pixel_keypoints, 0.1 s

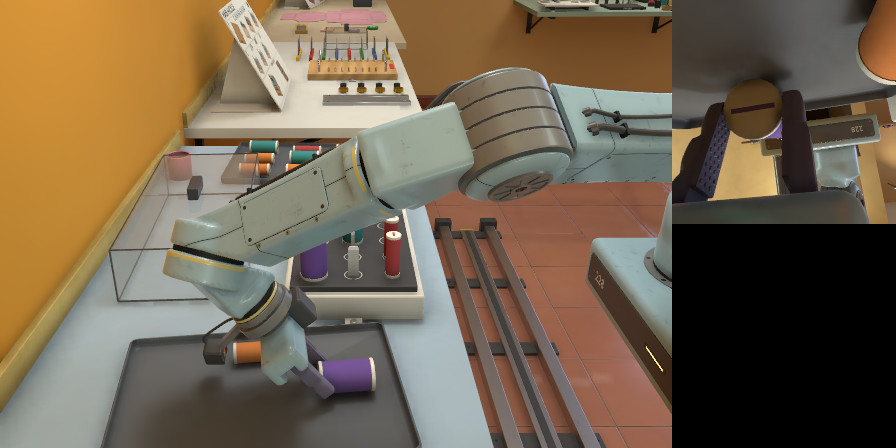R -20 166 780, 60 69 41, -12 -43 90, 37. Base. Camera 514, 0 -90 -43

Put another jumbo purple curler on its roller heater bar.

R417610500484726504480687496
